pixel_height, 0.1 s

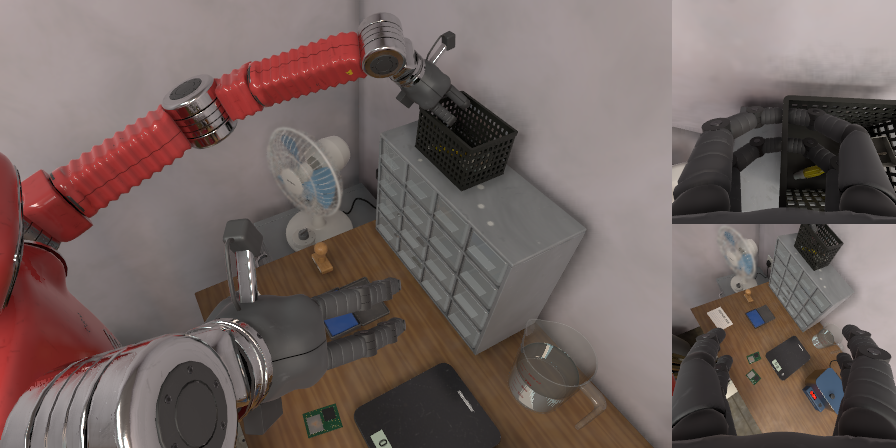R -31 365 227, 29 68 67, 95 -27 -13, 126, tips 18 -74 147, 18 74 147, -18 74 147, -18 -74 147. L 208 486 754, 62 71 33, 47 0 -88, 0, tips 18 7 130, 18 -6 130, -18 -7 130, -18 7 131. Camera 855, -3 73 68, 100 3 0

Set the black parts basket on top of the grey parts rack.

R315311490 L450110364500500500501t500486490i500523482m500523482r500476482
